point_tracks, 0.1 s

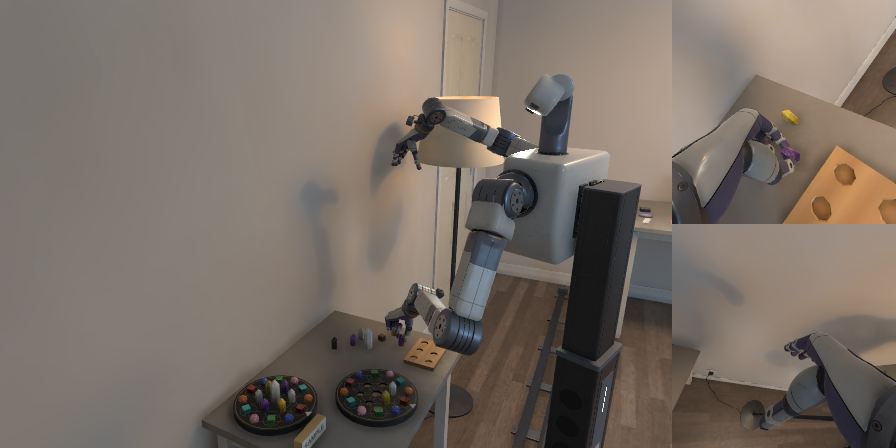R 258 -218 1738, 2 95 30, -66 -21 72, 96, tips 15 -12 123, 21 106 124, 4 106 125, -13 107 122, -28 104 102. L 223 385 1616, 3 96 29, 58 22 -78, 4, tips 15 -33 124, 16 -61 125, 6 -44 69, -10 -40 61, -21 -40 55. Camera 886, -2 -95 -30
0: (406.1, 130.6, 1.702)
1: (417.7, 165.6, 1.696)
2: (393.5, 161.9, 1.780)
3: (0.015, -0.012, 0.123)
4: (0.021, 0.106, 0.124)
5: (0.004, 0.106, 0.125)
6: (-0.013, 0.107, 0.122)
7: (-0.028, 0.104, 0.102)
10: (400.8, 303.9, 1.581)
11: (402.7, 337.2, 1.607)
12: (397.8, 334.3, 1.626)
13: (0.015, -0.033, 0.124)
14: (0.016, -0.061, 0.125)
15: (0.006, -0.044, 0.069)
16: (-0.010, -0.040, 0.061)
17: (-0.021, -0.040, 0.055)

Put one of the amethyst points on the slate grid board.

0: (406.0, 130.6, 1.702)
1: (417.6, 165.6, 1.696)
2: (393.5, 161.9, 1.780)
10: (400.6, 301.2, 1.572)
11: (401.9, 334.5, 1.599)
12: (397.7, 332.1, 1.615)
13: (0.016, -0.045, 0.120)
14: (0.018, -0.049, 0.121)
15: (0.006, -0.044, 0.067)
16: (-0.010, -0.040, 0.059)
17: (-0.021, -0.040, 0.054)
